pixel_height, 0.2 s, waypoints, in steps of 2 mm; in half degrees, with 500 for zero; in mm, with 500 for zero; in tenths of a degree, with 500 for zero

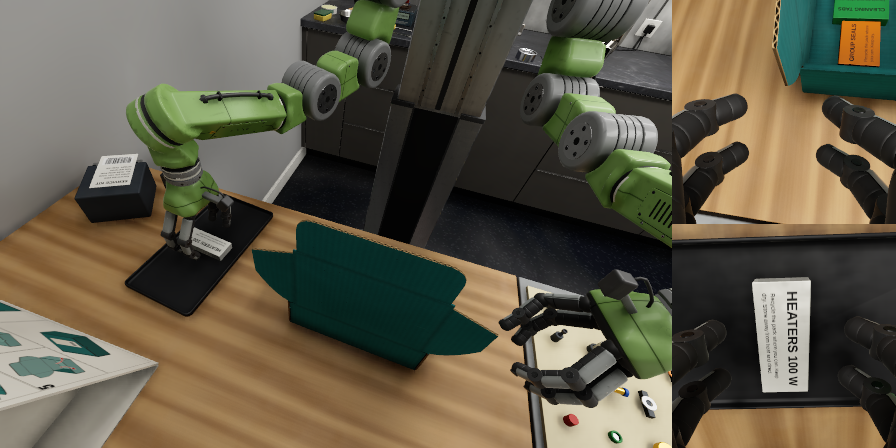R -224 502 420, 0 100 0, -41 0 -91, 76, tips 19 -45 147, 18 47 147, -18 46 147, -18 -47 147. L 275 388 156, -68 74 3, 21 15 97, 47, tips 18 32 147, 18 -32 146, -18 -33 147, -18 31 146. Base. Camera 1427, 6 73 68, 100 -9 0

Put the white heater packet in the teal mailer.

R205239452500500500487t500504500i500489500m500489500r500511500 L522351520500500500499t500500500i500500500m500500500r500500500 B500500500
